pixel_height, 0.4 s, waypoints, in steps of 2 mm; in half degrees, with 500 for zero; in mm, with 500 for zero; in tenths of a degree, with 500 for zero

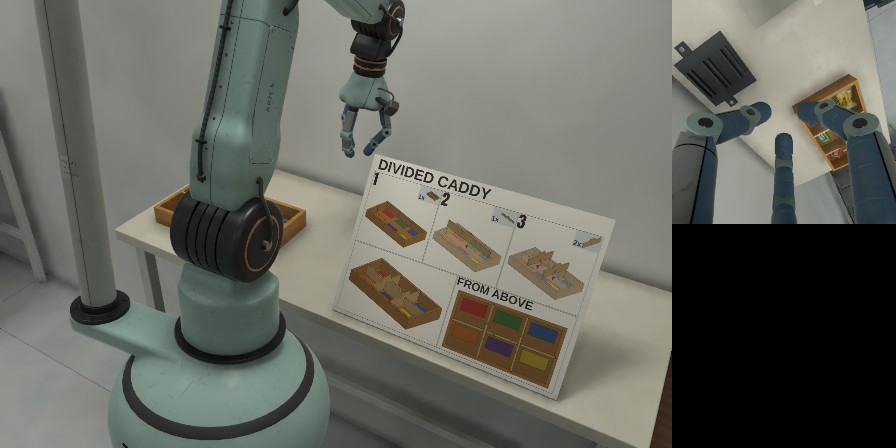R 45 559 1117, -13 99 -5, -99 -12 3, 28, tips 0 -22 147, 19 11 147, -19 11 147. Base. Camera 1647, 0 55 83, 100 -1 0

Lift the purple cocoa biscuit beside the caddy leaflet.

R355146544500500500501t500500500i499500500m500500500 B502483507
